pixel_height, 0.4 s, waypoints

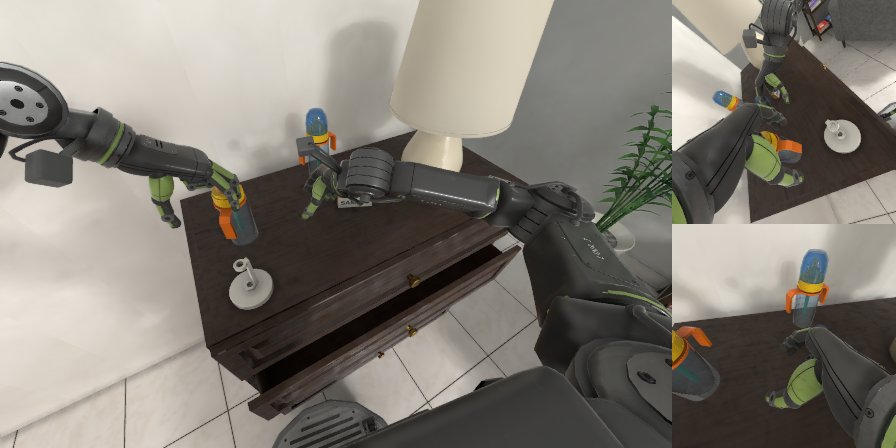R -63 386 429, -55 84 2, 4 1 100, 70, tips 15 5 124, 24 89 125, 7 90 125, -10 41 66, -21 39 60. L -220 295 303, -1 100 2, -87 0 -50, 80, tips 14 1 124, 24 -94 126, 7 -94 125, -10 -41 63, -22 -40 58. Base. Camera 457, 0 73 68, 100 0 0

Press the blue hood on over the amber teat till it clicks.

R325180091496523473501t500500500i500500500m500500500r500500500l499500500 L171237127500468499501t500500500i501499500m500500500r500500503l501500501 B500500500
